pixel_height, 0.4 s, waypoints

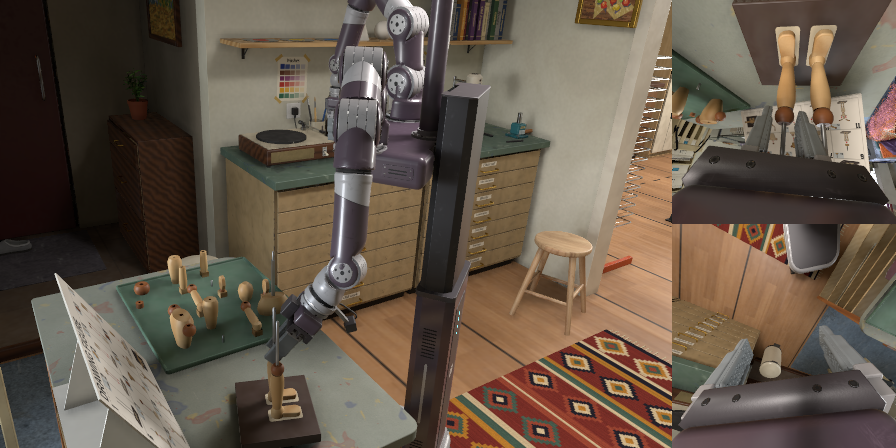R 26 440 1834, 0 100 0, -38 0 -92, 94. L -93 657 915, -60 80 -5, 2 -5 -100, 33. Base. Camera 799, 2 39 92, 100 -4 0

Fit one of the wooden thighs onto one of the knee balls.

R337132359500500500500 L284344154500500500500 B500500499
